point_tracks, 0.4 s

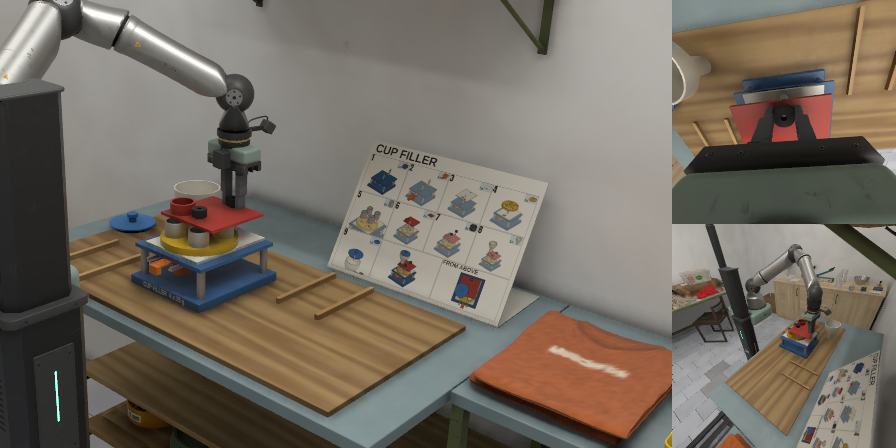R -211 -49 1842, -5 93 36, 75 27 -60, 28. Base. Camera 1590, 5 -93 -35
0: (233.3, 143.1, 1.800)
1: (224.8, 196.4, 1.857)
2: (240.7, 202.3, 1.828)
base: (0.000, 0.000, 0.000)

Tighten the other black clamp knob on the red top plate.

0: (232.8, 143.6, 1.799)
1: (230.0, 198.4, 1.850)
2: (234.6, 201.3, 1.834)
